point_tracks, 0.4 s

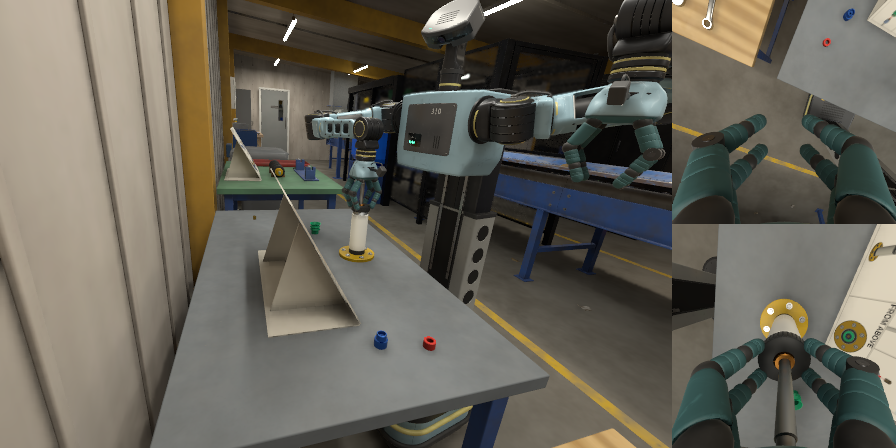R 78 -62 937, -7 95 31, -85 11 -52, 39, tips 19 -27 130, 19 28 131, -19 27 130, -19 -27 131. L 418 -75 476, -7 95 31, -64 -28 72, 36, tips 19 26 131, 19 -26 131, -19 -26 131, -19 26 131. Base. Camera 401, 6 -95 -31
0: (363.8, 163.8, 0.899)
1: (367.7, 202.1, 0.952)
2: (352.4, 203.6, 0.921)
3: (0.019, -0.027, 0.130)
4: (0.019, 0.028, 0.131)
5: (-0.019, 0.027, 0.130)
6: (-0.019, -0.027, 0.131)
10: (628.9, 92.6, 0.438)
11: (579.2, 172.2, 0.496)
12: (624.1, 178.1, 0.456)
13: (0.019, 0.026, 0.131)
14: (0.019, -0.026, 0.131)
15: (-0.019, -0.026, 0.131)
16: (-0.019, 0.026, 0.131)
base: (0.000, 0.000, 0.000)

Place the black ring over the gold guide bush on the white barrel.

0: (364.0, 164.0, 0.899)
1: (366.9, 204.3, 0.927)
2: (353.9, 201.8, 0.946)
3: (0.018, -0.012, 0.126)
4: (0.021, 0.002, 0.121)
5: (-0.017, 0.002, 0.122)
6: (-0.017, -0.003, 0.122)
10: (629.3, 92.6, 0.438)
11: (579.6, 172.3, 0.496)
12: (624.4, 178.2, 0.456)
15: (-0.019, -0.027, 0.130)
16: (-0.019, 0.025, 0.131)
